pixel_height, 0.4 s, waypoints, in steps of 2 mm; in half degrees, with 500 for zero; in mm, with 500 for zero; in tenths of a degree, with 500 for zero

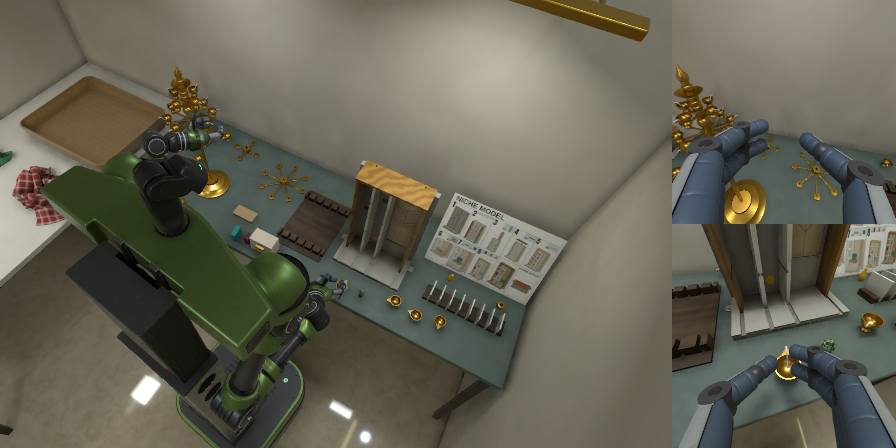R 93 1390 680, 58 56 60, 75 -7 -66, 12, tips 0 -15 146, 12 14 146, -12 14 147. L -362 1058 1107, 33 35 88, 94 0 -35, 34, tips 0 26 145, 12 -25 147, -12 -25 146. Base. Camera 2276, 5 83 56, 100 -6 0

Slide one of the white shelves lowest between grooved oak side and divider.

R336283443501500500501t500500500i500500500m500500500 L212126611501500500499t500500500i500500500m500500500 B459419600
